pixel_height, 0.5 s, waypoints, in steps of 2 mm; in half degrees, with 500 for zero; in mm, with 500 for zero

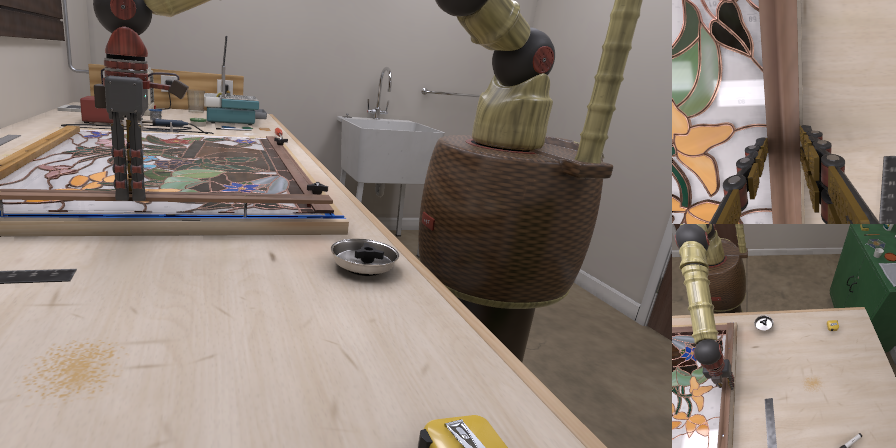R -331 226 790, 0 100 0, 25 0 -97, 37. Camera 1209, 3 32 95, 100 -9 0

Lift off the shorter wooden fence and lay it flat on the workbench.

R138171508500487500491
